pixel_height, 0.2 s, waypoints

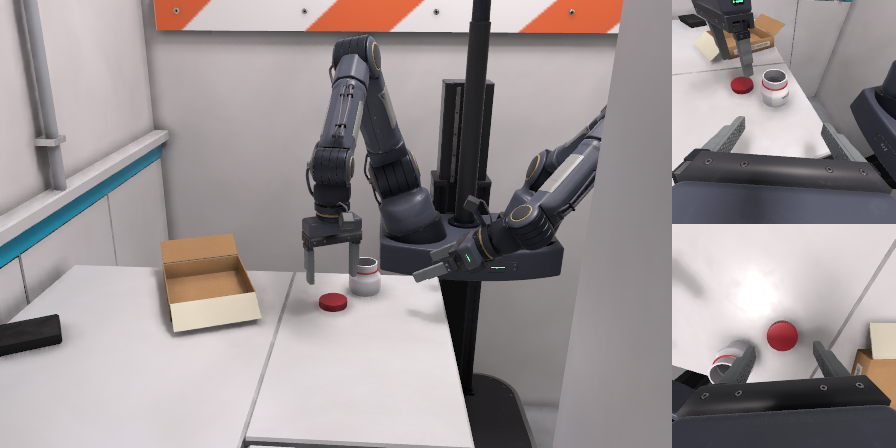R -6 512 1099, 0 100 0, -92 0 -40, 82. L 194 508 1134, -78 52 36, 42 0 91, 110. Camera 584, 0 35 94, 100 0 0

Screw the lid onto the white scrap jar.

R331276064500454500497 L408266066500500500497
